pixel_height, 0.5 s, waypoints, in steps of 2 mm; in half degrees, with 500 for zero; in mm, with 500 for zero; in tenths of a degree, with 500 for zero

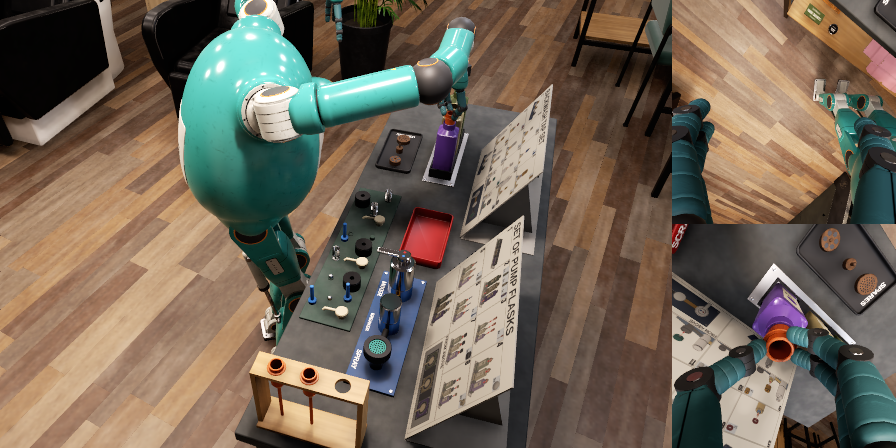R 319 849 1361, 3 100 5, -43 -3 90, 18, tips 0 -24 145, 12 10 146, -12 13 146. L -1 780 1749, 0 100 -1, 18 -1 -98, 126, tips 0 75 145, 12 -74 147, -12 -74 147. Base. Camera 1866, 0 69 73, 100 0 0

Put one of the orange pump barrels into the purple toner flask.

R449113504500500500486t500510497i500491496m500487494 L334026543501500499500 B500500500
